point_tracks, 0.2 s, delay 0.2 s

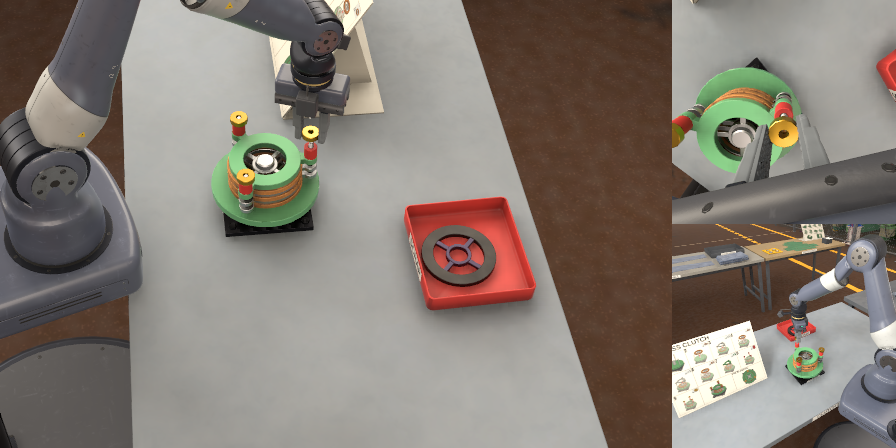R -41 -150 1830, -4 64 77, 97 20 -11, 28. Base. Camera 2277, 5 -64 -77
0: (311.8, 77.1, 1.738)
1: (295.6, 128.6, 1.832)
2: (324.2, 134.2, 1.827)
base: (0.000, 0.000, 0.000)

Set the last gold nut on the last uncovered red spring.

0: (312.1, 79.9, 1.743)
1: (304.0, 132.8, 1.836)
2: (316.1, 135.1, 1.834)
